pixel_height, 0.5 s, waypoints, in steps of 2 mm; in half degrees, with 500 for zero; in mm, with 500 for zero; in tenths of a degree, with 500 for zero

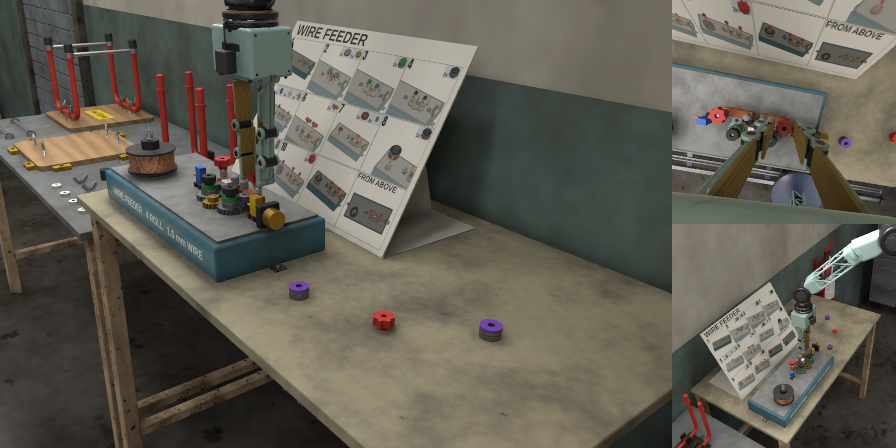R -135 341 1077, 0 100 0, 65 0 -76, 39. Base. Camera 1308, 0 38 92, 100 -1 0

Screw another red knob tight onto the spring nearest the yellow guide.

R256167484500554500461
